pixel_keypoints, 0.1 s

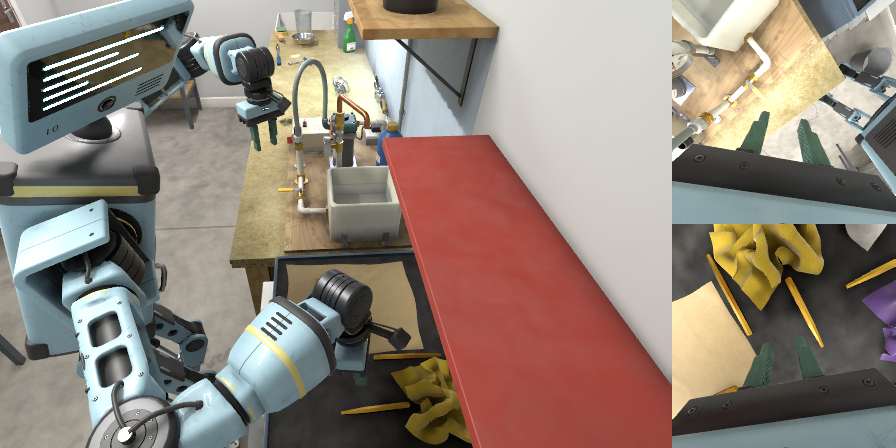R 49 269 717, 19 75 63, -17 66 -74, 32. L -191 -220 1044, 0 74 67, -76 43 -48, 41. Base. Camera 746, 0 -74 -67

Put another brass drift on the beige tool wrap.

R521680473531712480532754478 L424315500 B500500500
